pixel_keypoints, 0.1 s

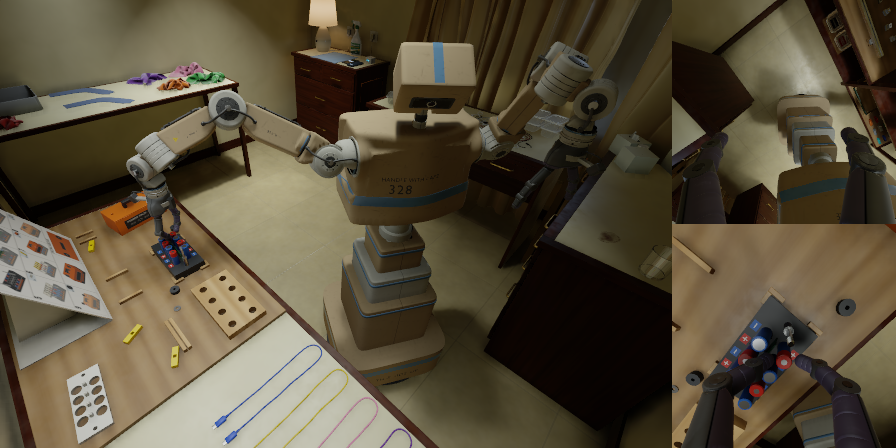R -501 27 1005, -3 77 64, 13 -63 76, 24, tips 0 -20 146, 0 20 147. L 497 -60 785, -2 77 64, -97 14 -20, 126, tips 0 75 146, 0 -74 147. Base. Camera 1556, 2 -77 -64

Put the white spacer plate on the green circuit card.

R322453482330511479338494487t500499500i500500500 L729394500679467500730456500 B500500500
